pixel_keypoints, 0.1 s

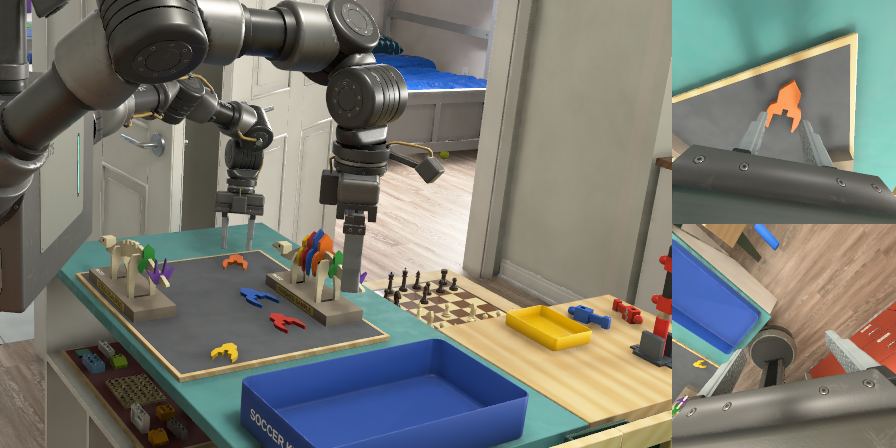R 18 49 1209, -8 95 30, -3 30 -95, 110. L -230 48 2283, -9 99 7, 99 8 6, 45. Camera 1577, 9 -95 -30

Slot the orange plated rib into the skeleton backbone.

R523419500515533500513588500 L405452509414530508387527509
